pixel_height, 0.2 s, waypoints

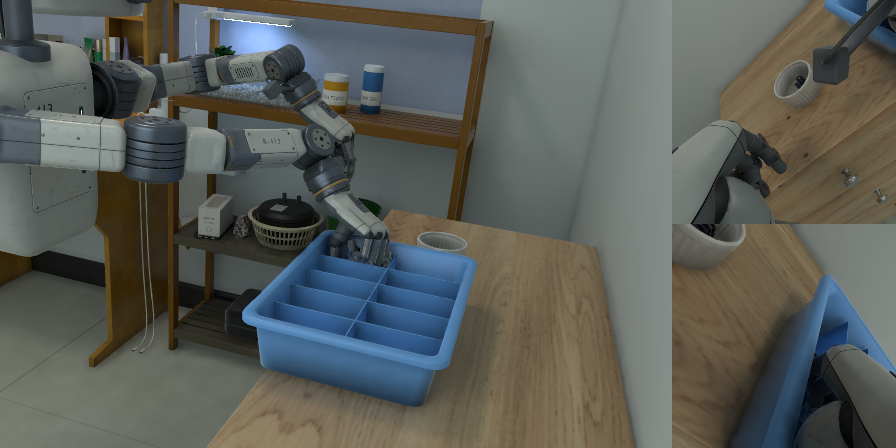R 72 436 934, -6 97 -22, 95 -1 -32, 36, tips 15 12 124, 15 82 125, 6 43 74, -10 40 66, -21 39 59. L 18 340 1187, 3 100 7, -96 1 30, 36, tips 15 -12 124, 15 -82 125, 7 -43 75, -9 -40 66, -22 -39 60. Camera 460, 3 35 94, 100 -9 0

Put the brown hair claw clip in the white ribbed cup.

R356279021500500500499t500499500i500500501m500500500r500500500l500500500 L329173120500500500499t501500500i500500500m500500499r500500500l500500500
